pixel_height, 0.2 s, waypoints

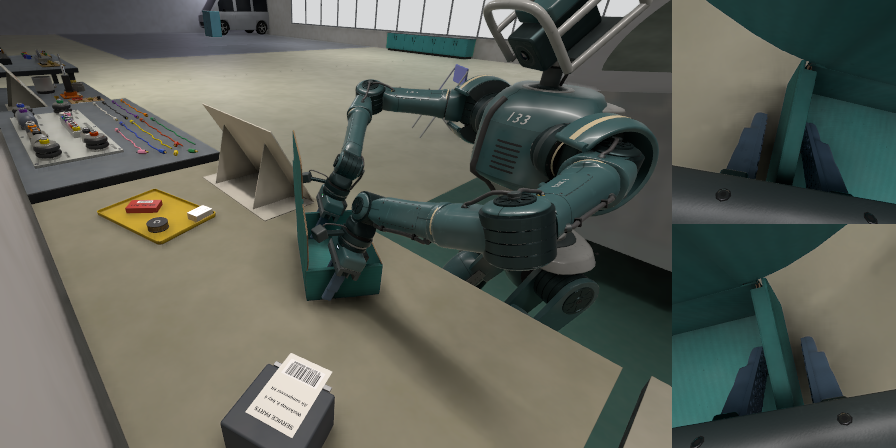R -44 528 852, -41 91 -6, -15 0 99, 32. L -5 525 612, -40 91 -9, -18 1 98, 32. Base. Camera 554, 2 51 86, 100 -3 0

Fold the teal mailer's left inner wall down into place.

R313231024500500501485 L325287029500499500485 B500500501
